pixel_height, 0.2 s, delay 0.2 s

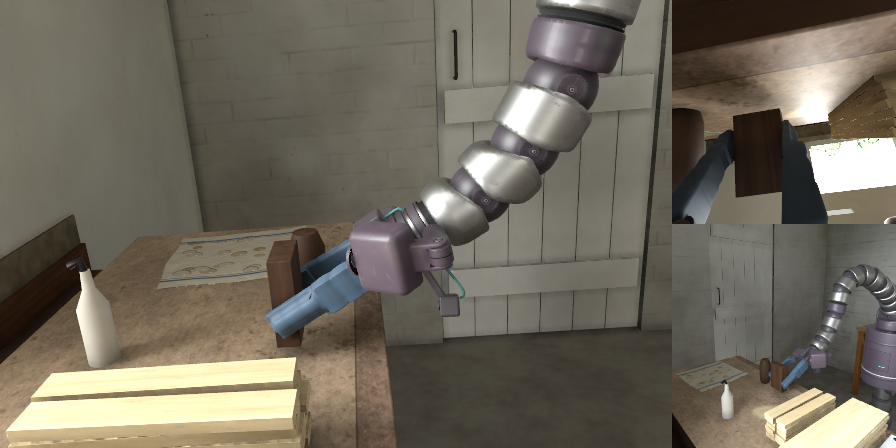R -89 311 622, -86 52 3, -3 0 -100, 78. Camera 367, -2 30 95, 100 8 0

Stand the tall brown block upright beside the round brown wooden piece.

R301333038500499500490
